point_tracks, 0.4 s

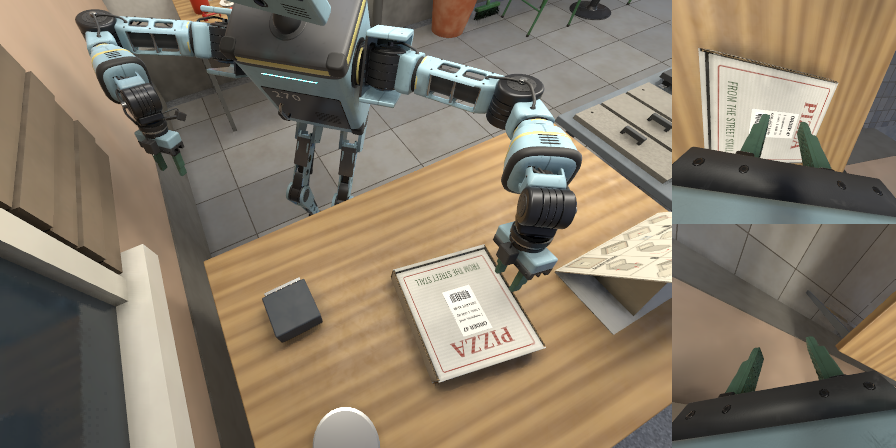R -491 -167 914, -2 68 73, 94 26 -21, 60. L 383 118 677, 9 70 70, 25 67 -70, 40. Base. Camera 835, -4 -52 -86
0: (155.2, 131.3, 0.826)
1: (160.5, 164.5, 0.922)
2: (182.7, 170.4, 0.905)
10: (526.0, 240.2, 0.592)
11: (516.2, 287.1, 0.656)
12: (498.7, 265.7, 0.698)
base: (0.000, 0.000, 0.000)

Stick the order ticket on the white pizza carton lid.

done
